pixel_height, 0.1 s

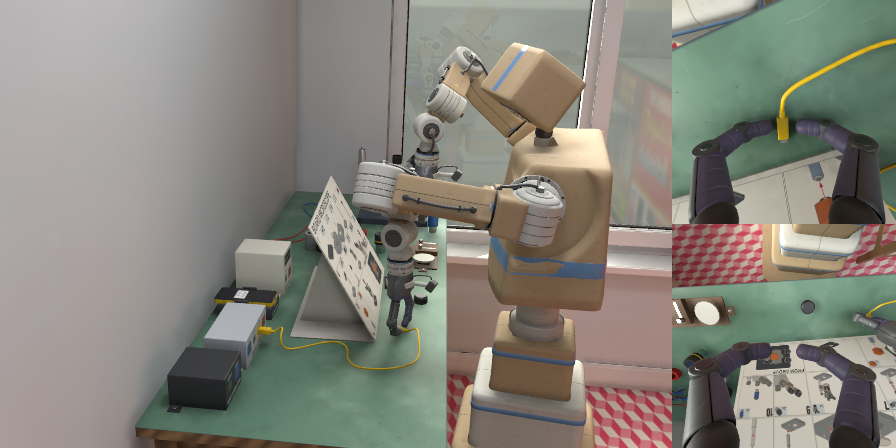R 226 593 1743, 0 100 0, -24 0 -97, 25, tips 0 -21 130, 0 21 130. L 161 786 1520, 6 100 -3, -43 -1 -90, 24, tips 0 21 130, 0 -20 130. Base. Camera 785, 0 33 95, 100 -1 0

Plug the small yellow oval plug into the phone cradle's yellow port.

R422220193t500501500i500499500 L400331000500500500501t500499500i500500500
